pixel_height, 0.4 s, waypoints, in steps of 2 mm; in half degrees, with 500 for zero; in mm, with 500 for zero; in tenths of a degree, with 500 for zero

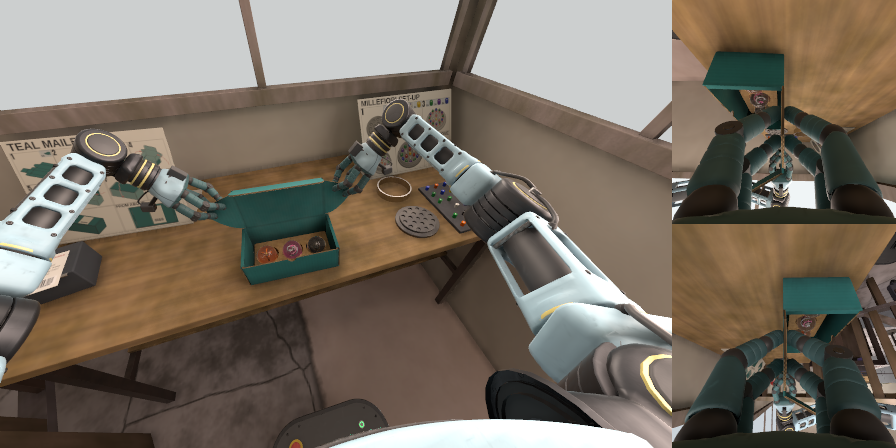R 14 381 498, -62 76 -18, 26 -1 -97, 0, tips 19 -6 131, 19 8 131, -19 8 131, -19 -7 131. L -301 382 416, 62 77 17, -27 1 96, 0, tips 18 6 132, 19 -9 131, -19 -9 132, -19 7 131. Base. Camera 1354, 0 73 69, 100 0 0

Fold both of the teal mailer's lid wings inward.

R341190486501531500500t500519488i500471481m500470480r500529480 L215211485501474500500t500478487i500530480m500531480r500472481 B500500500
